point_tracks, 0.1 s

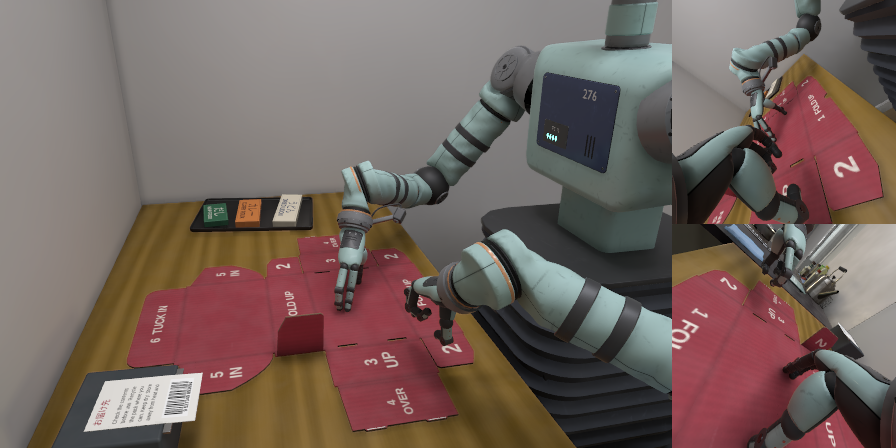R 29 125 875, -2 92 39, -29 36 -89, 81, tips 13 -9 103, 18 86 105, 3 87 105. L 132 155 709, -9 86 50, 52 47 -71, 25, tips 13 -13 90, 13 -66 91, 5 -36 62. Base. Camera 481, 0 -91 -40
0: (353.1, 231.4, 0.828)
1: (357.6, 278.6, 0.919)
2: (343.4, 305.6, 0.830)
3: (0.013, -0.009, 0.103)
4: (0.018, 0.086, 0.105)
5: (0.003, 0.087, 0.105)
10: (439.9, 260.9, 0.649)
11: (434.1, 336.8, 0.693)
12: (414.3, 317.8, 0.725)
13: (0.013, -0.013, 0.090)
14: (0.013, -0.066, 0.091)
15: (0.005, -0.036, 0.062)
base: (0.000, 0.000, 0.000)

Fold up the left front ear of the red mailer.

0: (352.5, 236.7, 0.833)
1: (356.6, 284.7, 0.918)
2: (344.4, 308.6, 0.840)
3: (0.012, -0.002, 0.103)
5: (0.004, 0.087, 0.105)
10: (464.0, 283.5, 0.655)
11: (457.5, 357.1, 0.700)
12: (436.9, 337.4, 0.732)
